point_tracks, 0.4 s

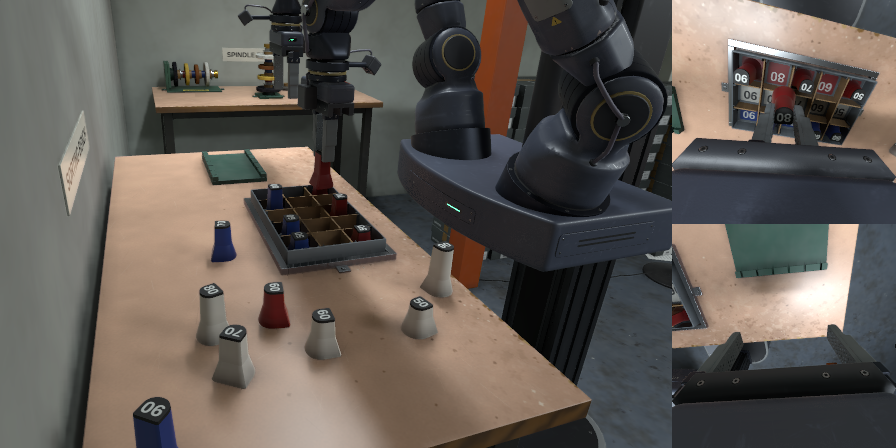R -113 -304 1110, -5 91 41, -35 -40 85, 110. L -21 -124 854, -5 91 40, 45 38 -81, 23. Base. Camera 364, 5 -91 -41
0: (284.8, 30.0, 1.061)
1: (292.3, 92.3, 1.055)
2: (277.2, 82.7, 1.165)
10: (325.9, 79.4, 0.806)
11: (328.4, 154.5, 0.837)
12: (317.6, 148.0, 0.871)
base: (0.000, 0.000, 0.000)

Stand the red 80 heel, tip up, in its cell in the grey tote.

0: (284.8, 30.0, 1.061)
1: (292.3, 92.4, 1.055)
2: (277.2, 82.7, 1.165)
10: (334.2, 93.0, 0.837)
11: (333.5, 163.1, 0.877)
12: (329.7, 160.0, 0.894)
